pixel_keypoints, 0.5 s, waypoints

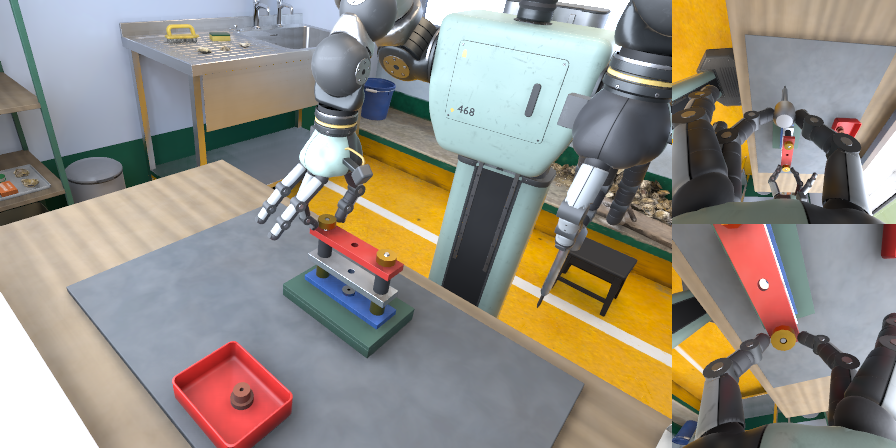R -14 -12 696, -9 83 55, -84 23 -49, 32, tips 0 -26 145, 23 103 129, 0 24 146, -23 102 129. L 256 5 470, -10 84 54, -69 34 -65, 20, tips 0 20 144, 23 -78 145, 0 -18 146, -23 -78 145. Base. Camera 532, 8 -84 -54

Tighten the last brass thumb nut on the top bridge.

R496383500501483496478492503t500506500i500499501m500495500r500499501 L785344500731511510739499490t500488496i500499500m500518493r500499500 B500500500
